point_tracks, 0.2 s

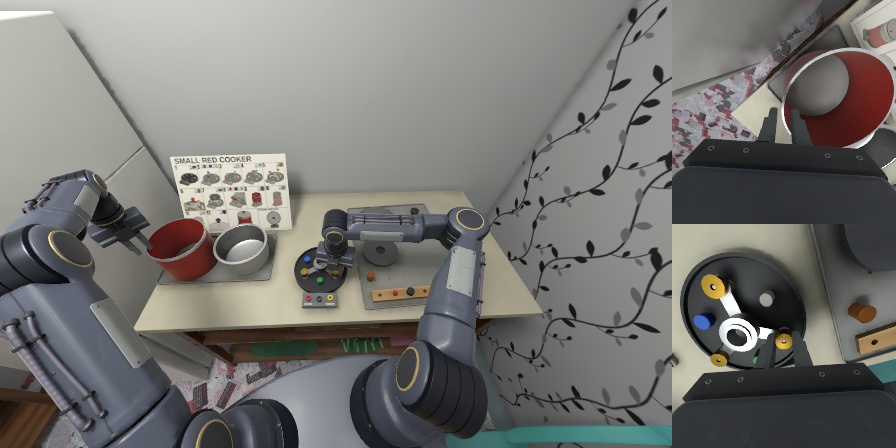R -1 156 743, 0 68 74, 97 17 -15, 22. L -574 72 666, 0 68 73, 67 -54 51, 18. Base. Head -14 47. Camera 1504, 0 -68 -74
0: (334.8, 248.7, 0.655)
1: (328.6, 268.8, 0.747)
2: (341.0, 271.3, 0.740)
10: (112.3, 219.1, 0.578)
11: (148.8, 243.3, 0.675)
12: (134.5, 251.1, 0.656)
base: (0.000, 0.000, 0.000)
head: (-0.251, 0.825)

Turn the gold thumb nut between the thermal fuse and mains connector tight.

0: (334.6, 248.6, 0.655)
1: (329.9, 269.3, 0.745)
2: (339.5, 270.8, 0.741)
10: (112.2, 219.0, 0.577)
11: (148.7, 243.3, 0.675)
12: (134.4, 251.0, 0.656)
